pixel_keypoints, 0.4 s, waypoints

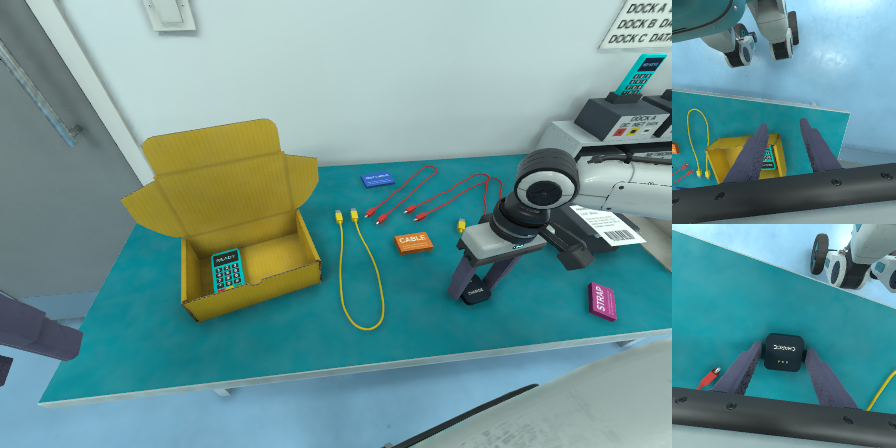R 266 122 537, 0 69 72, -96 20 -19, 69. L -269 116 240, 11 61 78, -93 34 -13, 50. Base. Head -20 46. Camera 485, 0 -69 -72

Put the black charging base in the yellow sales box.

R660534499648586495621597505 B500500500
